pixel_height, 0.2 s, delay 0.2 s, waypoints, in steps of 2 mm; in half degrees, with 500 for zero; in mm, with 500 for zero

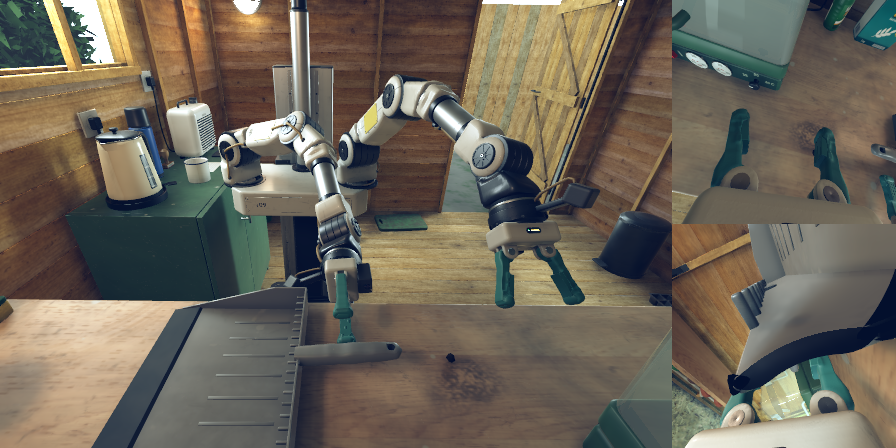R 16 322 305, 3 12 -99, 10 99 13, 47. L 251 261 292, 6 64 -77, -100 0 -8, 72. Camera 1254, 1 49 87, 100 -1 0

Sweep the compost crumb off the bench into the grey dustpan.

R343337465500500500500 L537295497502500500500
